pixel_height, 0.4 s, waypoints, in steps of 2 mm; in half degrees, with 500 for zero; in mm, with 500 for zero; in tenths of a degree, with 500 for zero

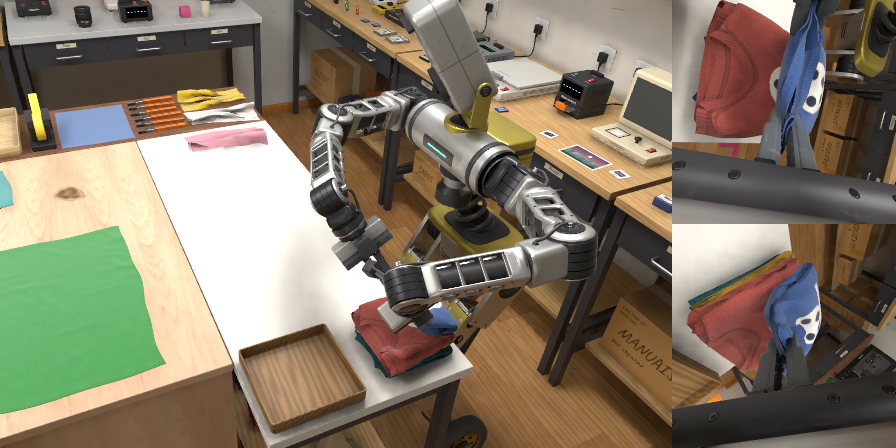R 147 771 886, 61 75 -26, 78 -50 39, 7. L 191 771 793, 25 80 55, 78 -50 38, 8. Base. Camera 1767, 3 58 81, 100 -5 0

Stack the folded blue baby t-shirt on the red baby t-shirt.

R386281496500500500497 L413314496500500500496 B500500500
